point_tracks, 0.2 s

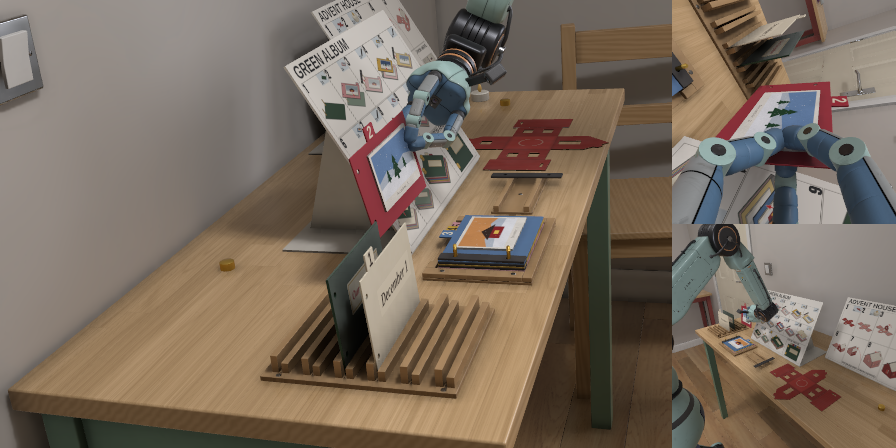R 98 -111 1243, -43 64 -64, -82 -57 -2, 0, tips 0 -6 146, 7 2 146, -9 7 147. Base. Camera 503, -11 -93 -35
0: (441.7, 87.6, 1.319)
1: (415.7, 142.5, 1.243)
2: (403.2, 133.8, 1.243)
3: (0.000, -0.006, 0.146)
4: (0.007, 0.002, 0.146)
5: (-0.009, 0.007, 0.147)
base: (0.000, 0.000, 0.000)

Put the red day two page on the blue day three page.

0: (451.1, 85.3, 1.338)
1: (440.1, 144.5, 1.261)
2: (412.2, 133.2, 1.264)
3: (0.000, 0.013, 0.133)
4: (-0.018, -0.011, 0.126)
5: (0.017, -0.010, 0.126)
